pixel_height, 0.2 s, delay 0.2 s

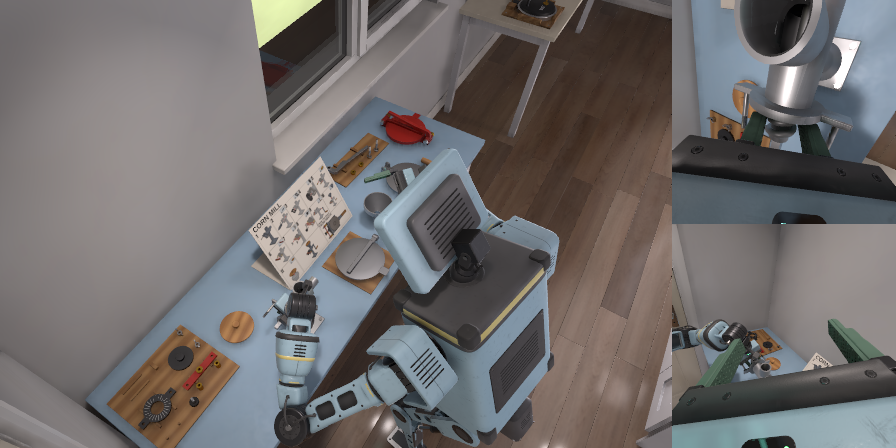R 95 1008 847, -96 7 -28, -29 -41 86, 110. L -175 1388 689, -31 90 31, 75 43 -51, 39. Base. Camera 1561, -1 80 60, 100 1 0

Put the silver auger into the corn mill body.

R375199553 L285315173500500500511
